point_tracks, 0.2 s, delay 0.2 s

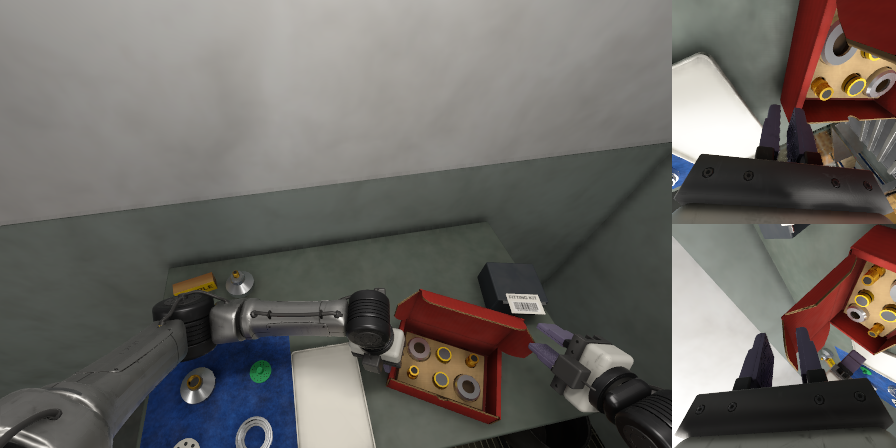R 357 197 539, -22 -29 93, -22 94 24, 29. L 98 280 657, 25 70 67, 91 7 -41, 12. Base. Camera 766, 0 -65 -76
0: (620.7, 395.5, 0.427)
1: (551.5, 326.7, 0.533)
2: (540.5, 351.3, 0.545)
10: (372.8, 331.7, 0.576)
11: (390.0, 360.8, 0.650)
12: (374.9, 356.9, 0.663)
base: (0.000, 0.000, 0.000)

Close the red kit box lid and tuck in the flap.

0: (639.5, 387.7, 0.417)
1: (568.6, 337.4, 0.536)
2: (558.1, 353.3, 0.536)
10: (365.1, 282.8, 0.563)
11: (383.3, 319.0, 0.636)
12: (367.9, 315.9, 0.649)
